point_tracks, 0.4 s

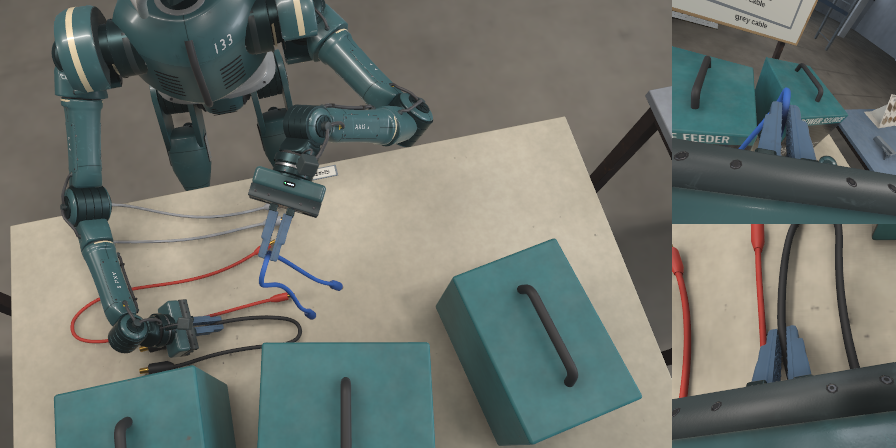R -267 223 1320, 68 4 73, 33 88 -35, 8. L -102 43 913, -28 95 -10, -96 -29 -6, 7. Base. Camera 1323, -2 -36 -93
0: (167.0, 328.4, 1.232)
1: (213.2, 317.4, 1.325)
2: (216.4, 329.3, 1.315)
10: (290.8, 177.1, 0.925)
11: (259.8, 248.6, 0.912)
12: (276.8, 253.6, 0.914)
base: (0.000, 0.000, 0.000)

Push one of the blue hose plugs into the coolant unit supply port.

0: (167.0, 328.5, 1.232)
1: (213.6, 319.2, 1.324)
2: (216.0, 327.8, 1.317)
10: (290.9, 173.9, 0.915)
11: (261.7, 246.7, 0.901)
12: (274.4, 250.4, 0.902)
